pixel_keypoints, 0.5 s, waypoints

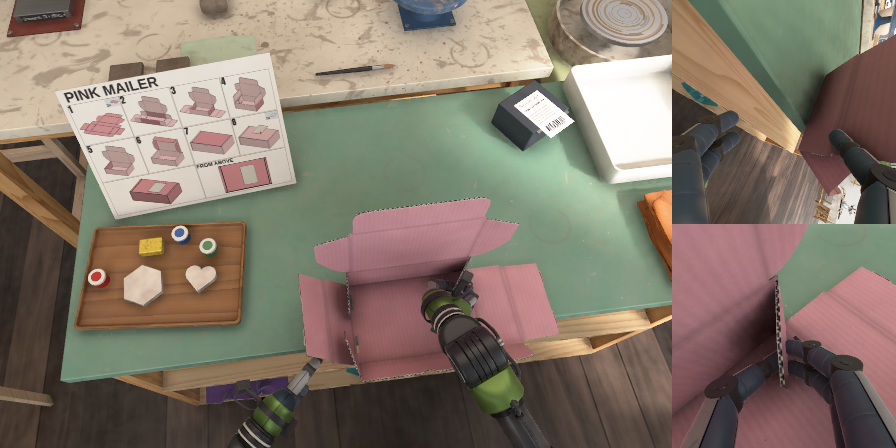R 242 129 979, 36 -22 90, 87 44 -24, 0, tips 0 -5 144, 12 8 146, -12 8 145. L -51 284 915, 47 -36 80, 42 -71 -56, 92, tips 0 56 146, 12 -54 147, -12 -54 147. Base. Camera 1828, -3 -44 -90

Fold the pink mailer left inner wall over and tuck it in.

R605630515610595515619602515t500528482i500477488m500475488 L440758459495676458472733461t500504499i500498500m500498500 B500500500
